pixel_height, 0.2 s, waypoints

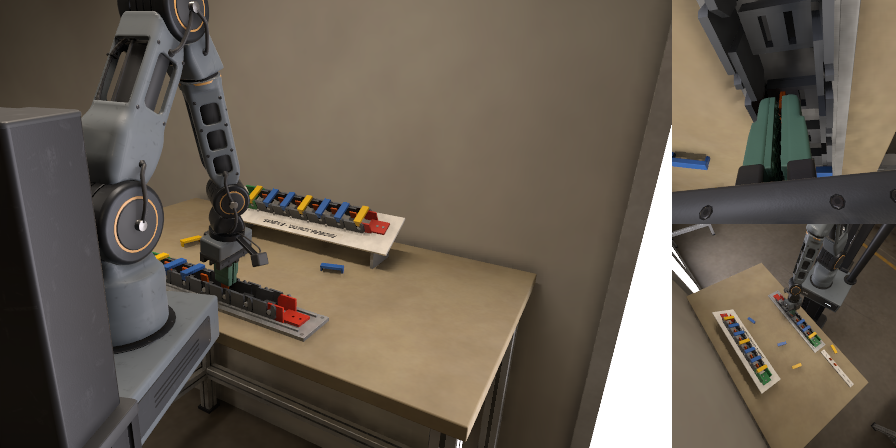R -215 437 915, -10 98 17, -50 10 -86, 3. Base. Camera 489, 1 33 95, 100 -3 0

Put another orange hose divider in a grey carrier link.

R224277049495501492498 B500500500
